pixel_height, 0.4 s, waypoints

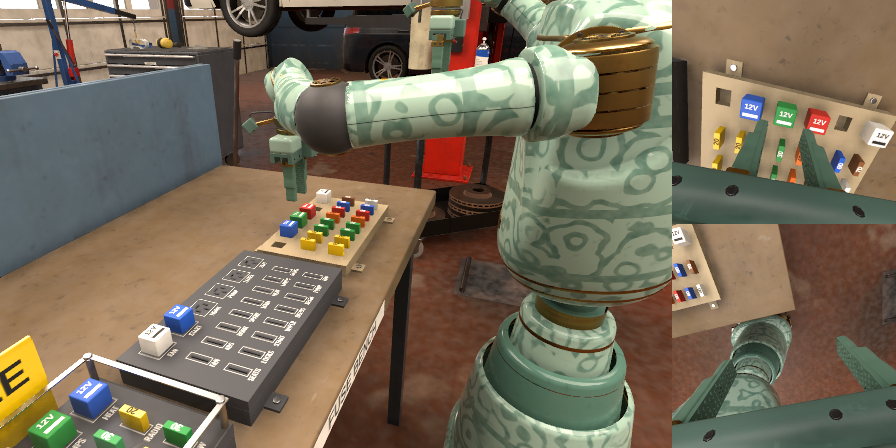R 239 127 1065, 0 100 0, 36 0 93, 110. L -83 325 835, 1 100 -1, 36 0 93, 36. Base. Camera 427, 0 43 90, 100 1 0

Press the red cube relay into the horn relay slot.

R439072300 L306194077501500500500 B500500500
